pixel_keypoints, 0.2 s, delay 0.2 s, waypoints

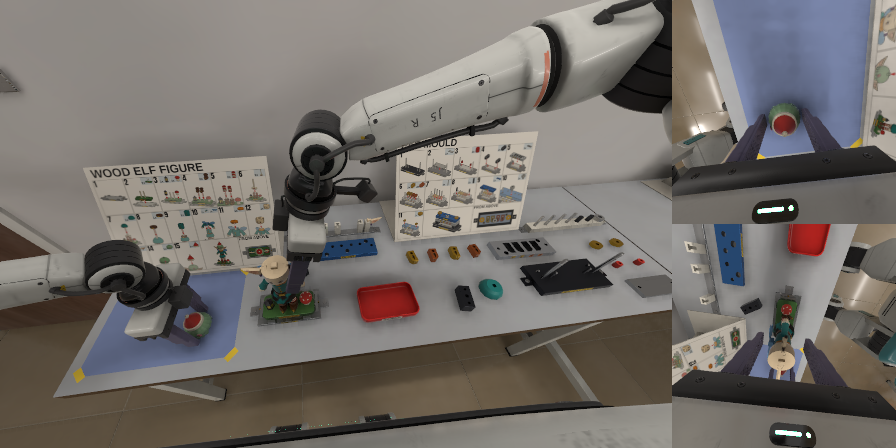R -83 84 435, -25 67 70, 12 74 -66, 75. L -326 235 524, 0 67 74, -12 -74 66, 66. Base. Head -5 48. Camera 1316, 0 -67 -74

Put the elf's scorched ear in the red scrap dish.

R452497474460530491461594490 L332616501366622496356675505 B500500500 E500499
